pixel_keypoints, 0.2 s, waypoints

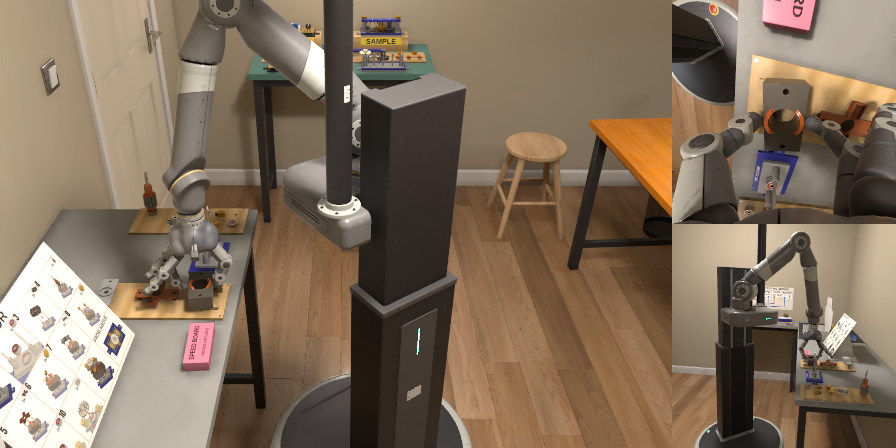R -332 140 1609, 0 85 53, -99 8 -13, 59, tips 0 -43 176, 30 121 160, 0 40 178, -30 122 159. Base. Camera 1863, -1 -84 -54

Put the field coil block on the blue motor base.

R358526502378585502350589502t500505500i500503497m500495500r500503497 B500500500
